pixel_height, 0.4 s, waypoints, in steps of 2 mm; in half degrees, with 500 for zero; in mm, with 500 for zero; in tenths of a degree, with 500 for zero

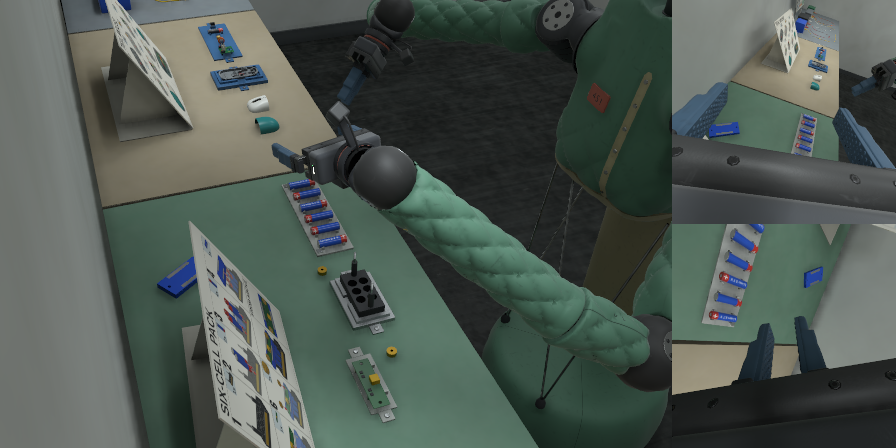R 37 840 1445, -49 69 -53, -27 -70 -66, 23. L -26 671 1018, -51 25 82, 85 -1 53, 110. Base. Camera 1886, 1 64 77, 100 -2 0

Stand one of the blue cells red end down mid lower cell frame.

R343150483553466523500 L311139607 B500500500
